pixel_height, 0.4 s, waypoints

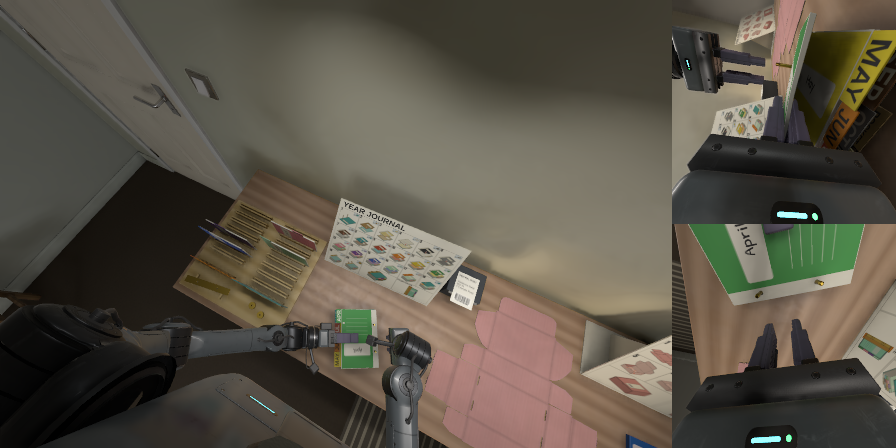R 177 882 -58, -4 100 0, 1 0 100, 24. L 60 916 -42, 98 18 -1, -18 98 0, 8. Base. Head 29 68. Camera 982, 0 93 37, 100 0 0

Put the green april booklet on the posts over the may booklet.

R391343100 L353337064500500501512 B500500500
